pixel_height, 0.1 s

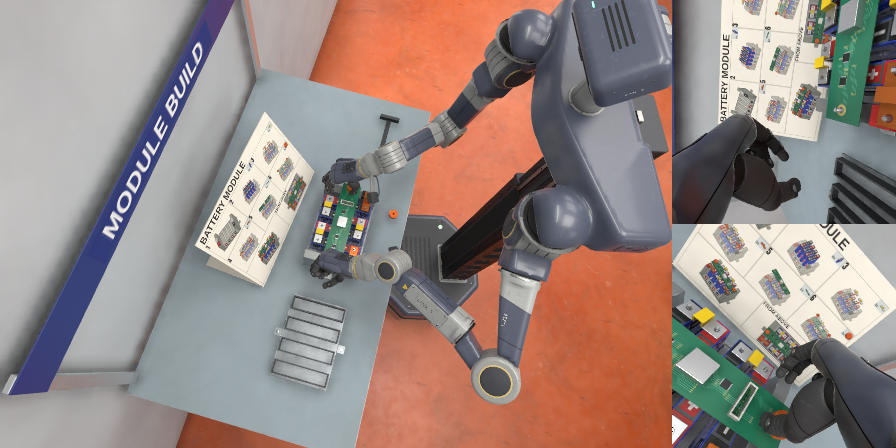R 72 1110 502, 1 100 0, -99 1 16, 45, tips 19 13 125, 23 73 125, 6 74 126, -10 40 66, -21 39 59. L 16 1062 221, -44 80 -41, 68 0 -73, 13, tips 16 -27 125, 15 -66 125, 6 -43 74, -10 -40 66, -21 -39 60. Base. Camera 1244, 5 94 33, 100 -5 0

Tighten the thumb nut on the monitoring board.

R337183134500499500490t495510499i500500500m500500500r500500500l500499500 L320278182500500500501t500500500i500500500m500500500r500500500l500500500 B500500500
